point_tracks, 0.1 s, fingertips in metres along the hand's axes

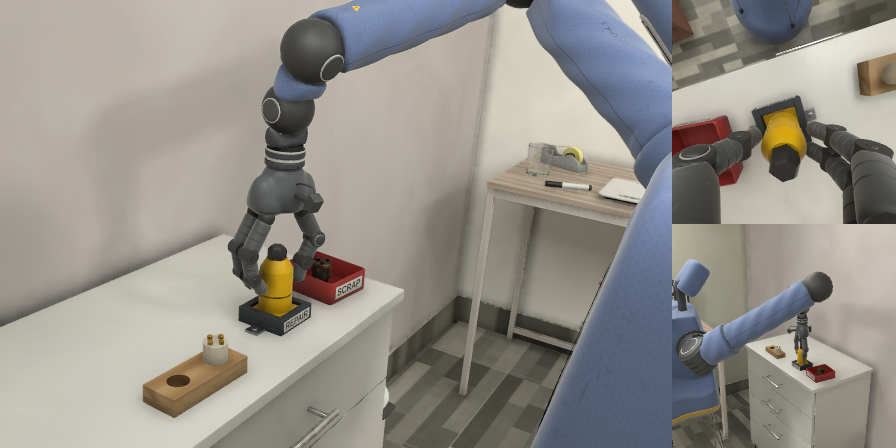R -92 79 1156, -9 94 34, -79 14 -60, 57, tips 0 -40 177, 15 39 178, -15 39 178. Base. Camera 553, 7 -94 -34
0: (281.0, 201.0, 1.115)
1: (296.2, 269.0, 1.179)
2: (255.3, 278.1, 1.132)
3 thumb: (0.000, -0.040, 0.177)
4 index: (0.015, 0.039, 0.178)
5 middle: (-0.015, 0.039, 0.178)
base: (0.000, 0.000, 0.000)

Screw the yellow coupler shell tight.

0: (280.5, 200.3, 1.116)
1: (289.0, 265.2, 1.189)
2: (262.9, 281.0, 1.124)
4 index: (0.015, 0.038, 0.178)
